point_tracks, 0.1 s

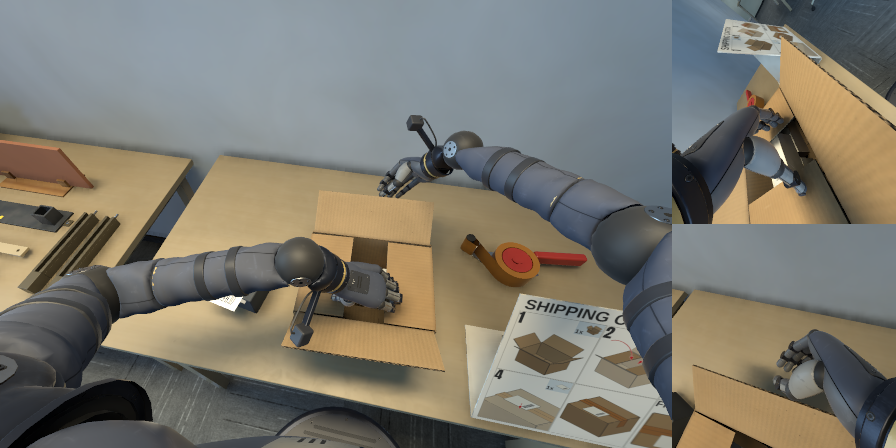R 118 -83 760, -64 62 45, 12 -51 85, 13, tips 15 33 124, 21 61 125, 4 61 125, -12 62 121, -28 64 109. L 56 157 620, 4 38 92, -99 -13 10, 96, tips 15 11 123, 21 -105 124, 4 -107 125, -13 -107 122, -28 -103 103. Base. Head 12 53. Camera 733, 0 -61 -80
0: (419.6, 155.1, 0.706)
1: (382.5, 192.6, 0.746)
2: (382.3, 187.0, 0.775)
3: (0.015, 0.033, 0.124)
4: (0.021, 0.061, 0.125)
5: (0.004, 0.061, 0.125)
6: (-0.012, 0.062, 0.121)
7: (-0.028, 0.064, 0.109)
10: (365.2, 290.0, 0.510)
11: (334.2, 296.1, 0.626)
12: (391.2, 305.0, 0.615)
13: (0.015, 0.011, 0.123)
14: (0.021, -0.105, 0.124)
15: (0.004, -0.107, 0.125)
16: (-0.013, -0.107, 0.122)
17: (-0.028, -0.103, 0.103)
base: (0.000, 0.000, 0.000)
head: (0.203, 0.919)

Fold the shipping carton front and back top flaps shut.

0: (417.5, 165.6, 0.713)
1: (380.8, 202.1, 0.753)
2: (380.7, 196.2, 0.782)
6: (-0.012, 0.062, 0.122)
7: (-0.028, 0.063, 0.109)
10: (363.8, 290.5, 0.513)
11: (332.9, 296.7, 0.629)
12: (389.6, 305.6, 0.618)
13: (0.016, 0.010, 0.123)
14: (0.021, -0.095, 0.127)
15: (0.004, -0.106, 0.126)
17: (-0.028, -0.104, 0.102)
